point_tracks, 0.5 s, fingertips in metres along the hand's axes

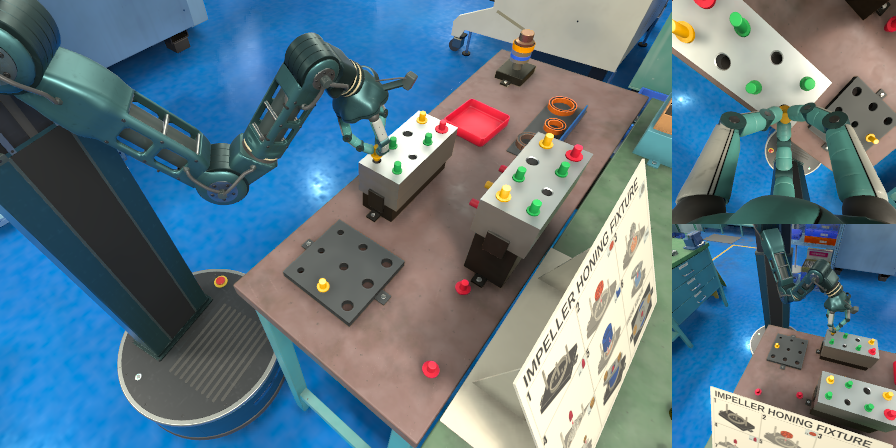R 78 -153 796, 33 60 73, -50 77 -40, 8, tips 0 -11 151, 12 7 151, -10 6 151. Base. Camera 693, -5 -62 -78
0: (356.9, 94.0, 0.709)
1: (378.3, 139.9, 0.802)
2: (371.7, 149.7, 0.791)
3 thumb: (0.000, -0.011, 0.151)
4 index: (0.012, 0.007, 0.151)
5 middle: (-0.010, 0.006, 0.151)
base: (0.000, 0.000, 0.000)

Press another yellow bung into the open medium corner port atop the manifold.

0: (358.3, 104.0, 0.725)
1: (379.8, 146.1, 0.821)
2: (370.3, 160.2, 0.805)
3 thumb: (0.000, 0.012, 0.136)
4 index: (-0.018, -0.011, 0.127)
5 middle: (0.020, -0.010, 0.126)
